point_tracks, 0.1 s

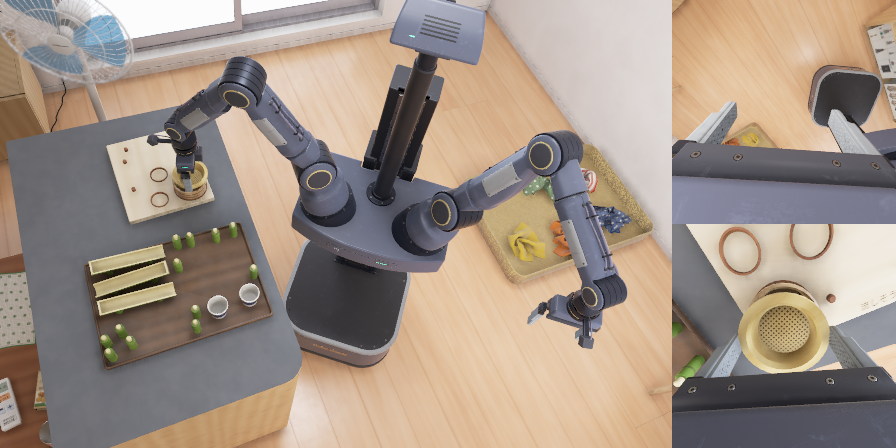R -438 -154 1668, -12 50 86, -6 -87 49, 102. L 537 253 1362, -12 49 86, -95 -30 4, 110. Camera 1509, 12 -50 -86
0: (184.4, 147.1, 1.564)
1: (187.6, 188.6, 1.638)
2: (190.3, 155.1, 1.698)
10: (578.5, 308.4, 1.259)
11: (528.6, 318.1, 1.365)
12: (580.0, 334.1, 1.360)

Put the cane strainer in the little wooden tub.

0: (183.9, 147.3, 1.564)
1: (187.3, 187.4, 1.640)
2: (189.8, 156.6, 1.695)
